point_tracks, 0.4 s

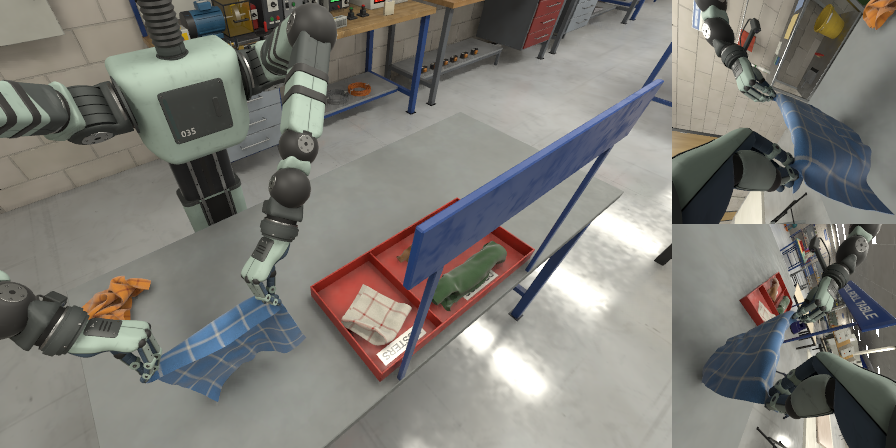R -296 222 535, 18 85 49, 94 -30 18, 0, tips 13 30 106, 18 42 105, 4 42 107, -11 38 102. L -120 132 619, 18 85 49, 67 -47 58, 0, tips 12 -37 104, 20 -46 107, 4 -33 103, -10 -38 102. Base. Camera 770, -1 -69 -72
0: (107.5, 308.5, 0.477)
1: (139.9, 366.9, 0.533)
2: (153.0, 362.1, 0.537)
3: (0.013, 0.030, 0.106)
4: (0.018, 0.042, 0.105)
5: (0.004, 0.042, 0.107)
6: (-0.011, 0.038, 0.102)
10: (248.5, 240.8, 0.560)
11: (272.9, 292.4, 0.625)
12: (264.3, 298.9, 0.613)
13: (0.012, -0.037, 0.104)
14: (0.020, -0.046, 0.107)
15: (0.004, -0.033, 0.103)
16: (-0.010, -0.038, 0.102)
base: (0.000, 0.000, 0.000)

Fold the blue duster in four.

0: (111.3, 306.2, 0.495)
1: (141.7, 361.3, 0.555)
2: (154.5, 356.6, 0.559)
3: (0.017, 0.065, 0.089)
4: (0.016, 0.022, 0.096)
5: (0.004, 0.029, 0.100)
10: (247.1, 240.5, 0.580)
11: (270.2, 289.7, 0.646)
12: (261.7, 295.9, 0.635)
13: (0.017, -0.065, 0.089)
14: (0.015, -0.024, 0.096)
15: (0.004, -0.030, 0.100)
